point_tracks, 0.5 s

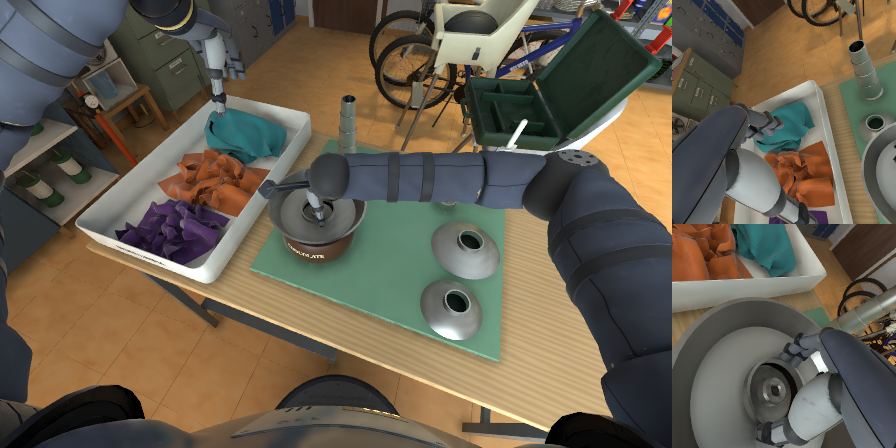R -43 -42 645, 0 58 82, -21 -80 56, 73, tips 15 2 125, 24 89 126, 6 89 125, -10 43 56, -22 42 51. L -180 -229 475, 0 58 82, -5 81 -58, 96, tips 15 12 123, 21 -106 124, 4 -106 125, -13 -107 122, -28 -104 102. Base. Camera 628, 0 -58 -82
0: (313.0, 166.7, 0.547)
1: (320.1, 221.0, 0.619)
2: (313.1, 190.4, 0.671)
3: (0.015, 0.002, 0.125)
4: (0.024, 0.089, 0.126)
5: (0.006, 0.089, 0.125)
6: (-0.010, 0.043, 0.056)
7: (-0.022, 0.042, 0.051)
10: (201.9, 2.3, 0.377)
11: (219.5, 108.1, 0.441)
12: (237.9, 71.6, 0.508)
13: (0.015, 0.012, 0.123)
14: (0.021, -0.106, 0.124)
15: (0.004, -0.106, 0.125)
16: (-0.013, -0.107, 0.122)
17: (-0.028, -0.104, 0.102)
base: (0.000, 0.000, 0.000)

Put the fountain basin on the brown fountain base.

0: (312.9, 171.4, 0.558)
1: (319.2, 221.6, 0.634)
2: (313.4, 196.1, 0.678)
3: (0.016, 0.023, 0.124)
4: (0.023, 0.080, 0.126)
5: (0.006, 0.077, 0.123)
6: (-0.010, 0.042, 0.056)
10: (201.8, 2.0, 0.376)
11: (219.5, 108.0, 0.440)
12: (237.9, 71.4, 0.507)
